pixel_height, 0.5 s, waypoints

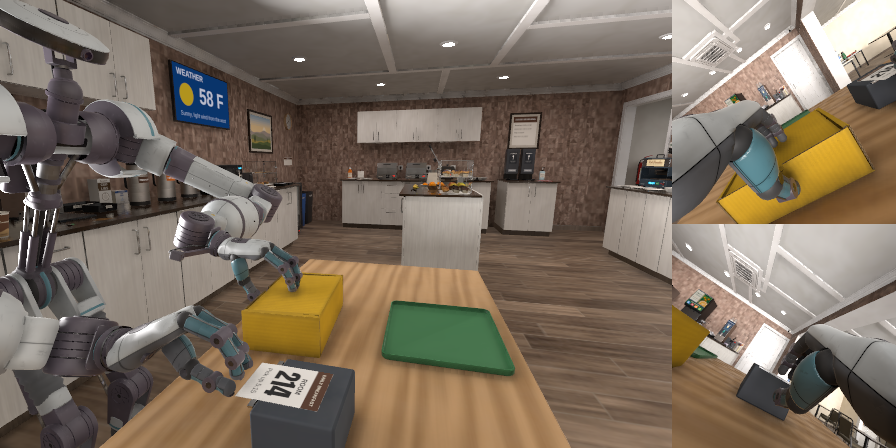R -154 304 438, 82 53 -22, 51 -85 -14, 26, tips 21 35 153, 30 81 155, 6 82 155. L -140 298 734, 51 85 -11, -84 52 17, 72, tips 21 -11 153, 30 -103 155, 6 -103 155. Base. Camera 379, 0 19 98, 100 0 0

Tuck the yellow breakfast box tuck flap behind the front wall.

R230372075500500500501t500500500i500500500m500500500 L275278112501501500497t501497500i500500500m500500500 B500500500
